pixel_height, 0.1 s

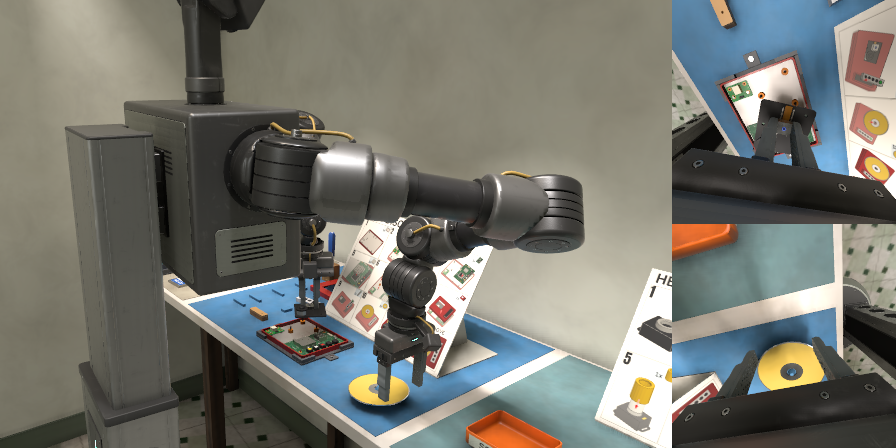R 124 568 999, -3 100 4, -79 0 -62, 76. L -59 534 1317, 0 100 0, 99 0 10, 19. Base. Camera 622, 0 25 97, 100 -1 0

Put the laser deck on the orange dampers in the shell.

R400385054 L301300085500457500481 B500500500
